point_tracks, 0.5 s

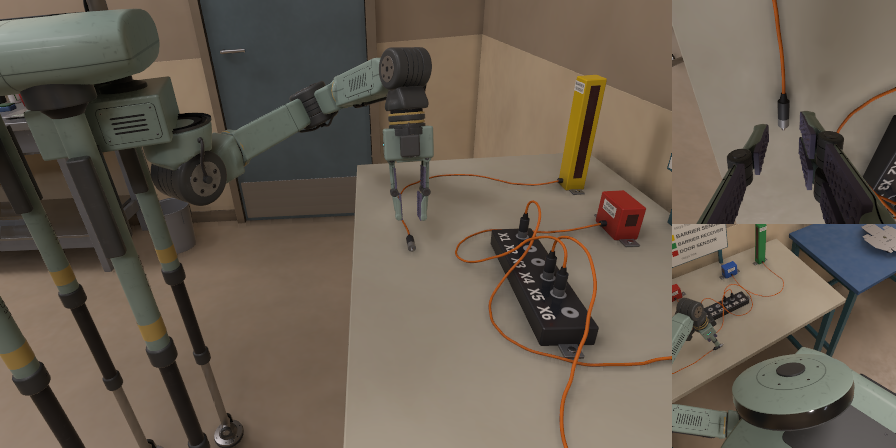R 136 -27 785, 8 97 23, 100 -6 -8, 29. Base. Camera 437, -9 -87 -48
0: (406.7, 142.1, 0.757)
1: (395.8, 209.0, 0.787)
2: (422.6, 207.3, 0.783)
base: (0.000, 0.000, 0.000)

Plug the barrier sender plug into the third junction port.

0: (406.8, 151.6, 0.765)
1: (396.0, 217.4, 0.795)
2: (422.5, 215.8, 0.791)
